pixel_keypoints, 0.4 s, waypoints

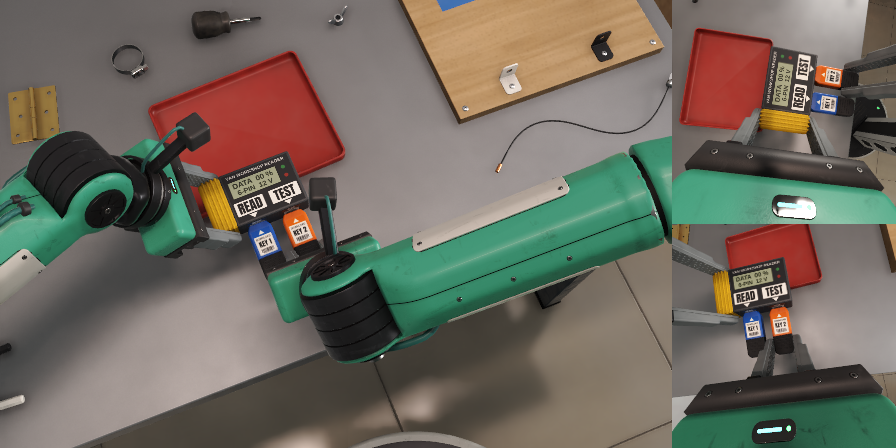R -28 35 870, -20 -17 96, 93 -35 13, 27. L -133 -16 890, 45 10 89, 38 88 -29, 65. Camera 1740, 1 -33 -94

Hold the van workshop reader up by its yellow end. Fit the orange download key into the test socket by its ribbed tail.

R494582501465546503482537499 L312458500393527499374440497
